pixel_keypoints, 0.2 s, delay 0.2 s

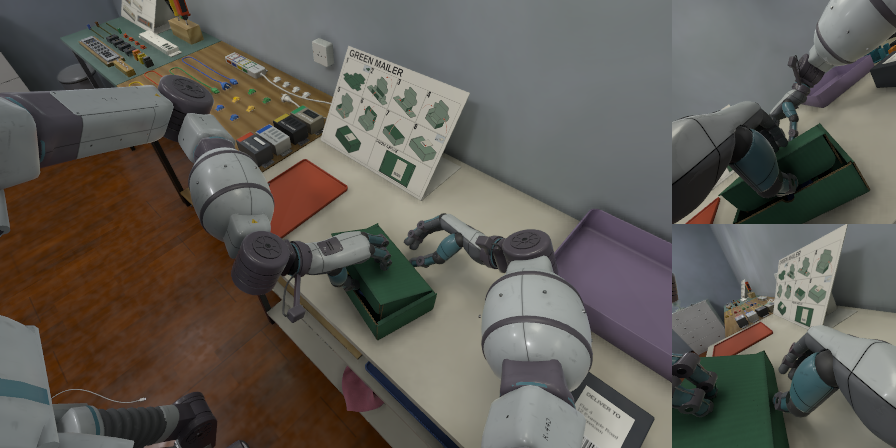R 182 63 875, -72 44 54, 2 -76 65, 34, tips 20 32 153, 30 86 155, 6 86 155. L 66 101 792, 42 43 80, -77 63 7, 51, tips 21 -22 154, 30 -94 154, 6 -93 155. Base. Camera 778, -7 -65 -75

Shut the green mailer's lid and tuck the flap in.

R623506501578556498575524504t506492501m500500500 L512535505520584502542560508t501494499i500498500m500498500 B500500500
